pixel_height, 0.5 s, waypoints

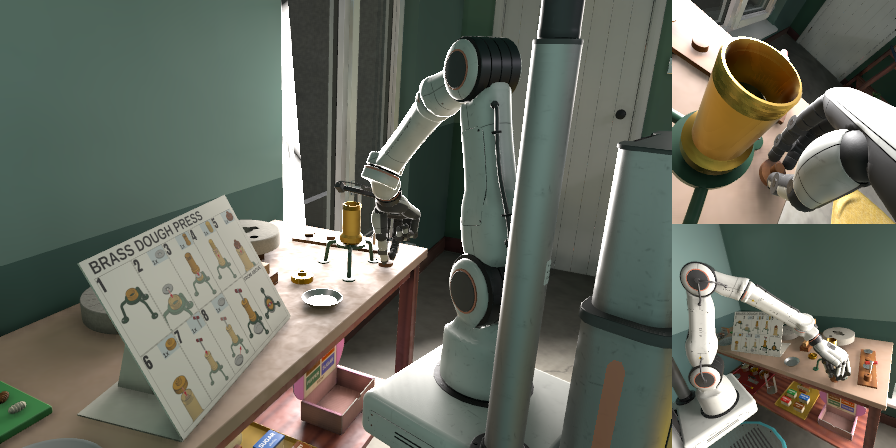R 145 507 1355, 0 100 0, 38 0 93, 12, tips 21 48 176, 34 82 178, 9 82 176, -14 57 89, -30 57 81. Base. Camera 548, 1 30 95, 100 -2 0

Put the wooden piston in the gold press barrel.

R386243072500500500488t502508498i499495498m500500500r500501492l500502494 B500500500
